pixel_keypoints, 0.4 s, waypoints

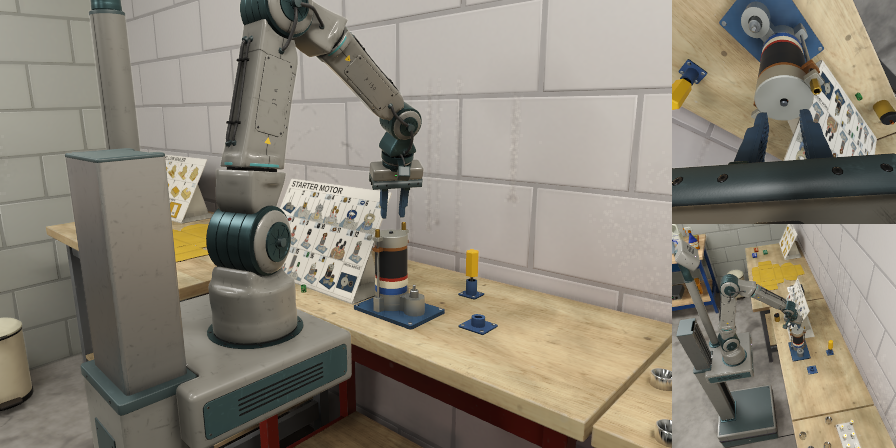R 131 -28 1229, -1 84 54, -99 7 -12, 32. Base. Camera 500, -3 -97 -22

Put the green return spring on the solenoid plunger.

R510426558527492545506491562
